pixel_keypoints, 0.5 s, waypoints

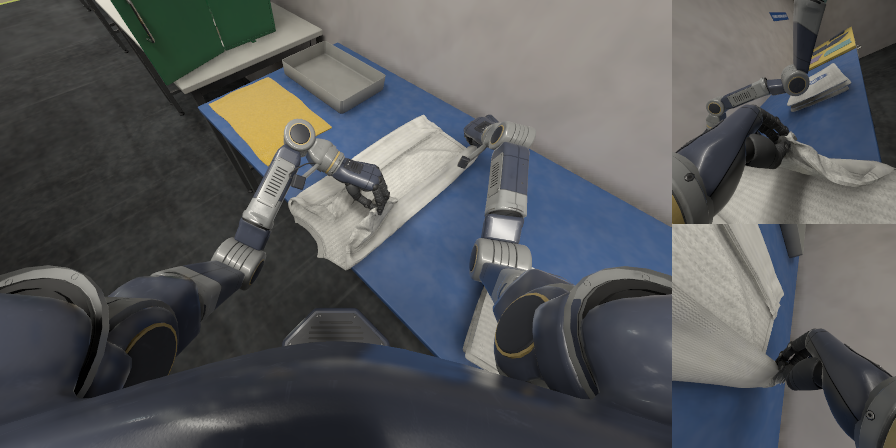R 468 -269 748, 54 10 84, -40 -85 36, 0, tips 18 56 117, 23 61 127, 4 47 122, -13 49 122, -27 51 110. L 93 -40 558, 39 64 66, -86 0 51, 0, tips 17 -51 119, 23 -62 127, 4 -54 124, -13 -52 122, -28 -53 110. Base. Head 0 62. Camera 601, 0 -47 -88

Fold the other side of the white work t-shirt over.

R627351526634379516630372518t503522484i496471486m500496498r500500500l500500500 L497402574516459549523458548t503474483i496530487m501509495r500499500l500500500 B500500500 E500499
